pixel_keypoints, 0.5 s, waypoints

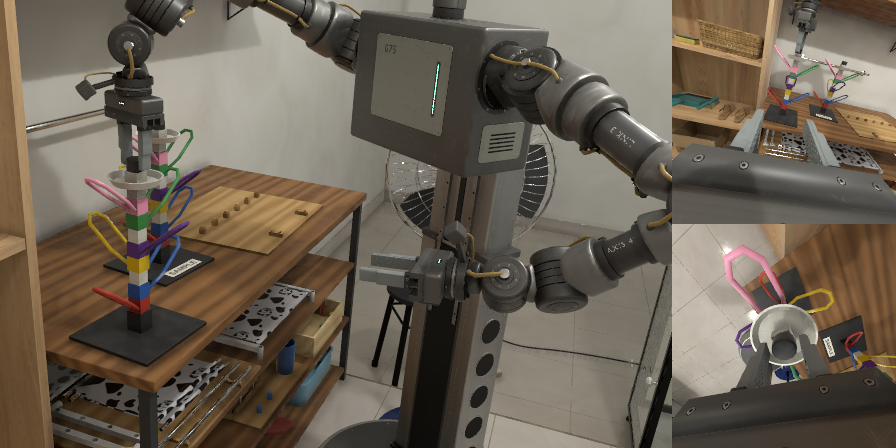R -365 -117 1215, -7 93 36, -79 -27 55, 42. L 60 69 1075, -94 -11 31, 33 -30 89, 54. Base. Camera 703, 8 -93 -35

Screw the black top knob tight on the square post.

R298305500308407504293399496 L609577500 B500500500
